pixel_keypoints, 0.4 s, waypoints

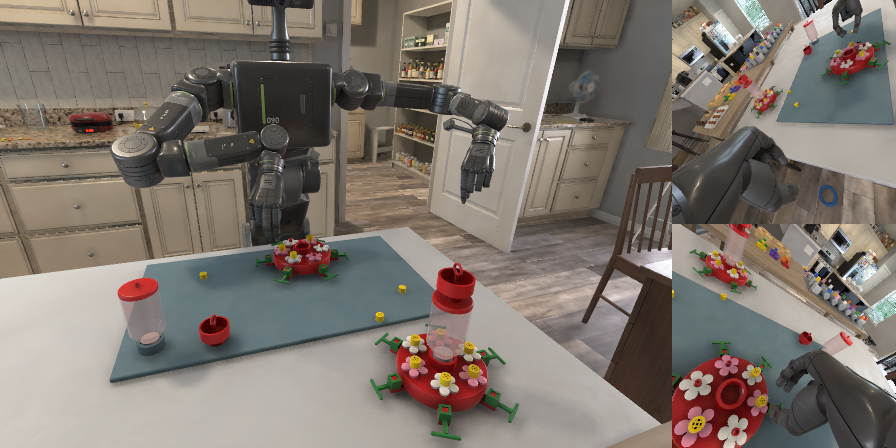R -147 19 858, -1 92 39, -4 39 -92, 25, tips 15 27 124, 23 67 126, 7 67 125, -10 40 65, -21 39 59. L 345 -74 945, -2 92 39, 46 -34 82, 16, tips 15 -25 125, 15 -69 125, 6 -43 74, -10 -41 65, -22 -39 60. Base. Camera 462, 2 -92 -39

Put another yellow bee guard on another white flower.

R363469446377534454363549445t500500500i501500500m500500500r500500501l500500500 L635390500628454496626459503t500500500i499500500m500500500r500500500l501500499 B500500500
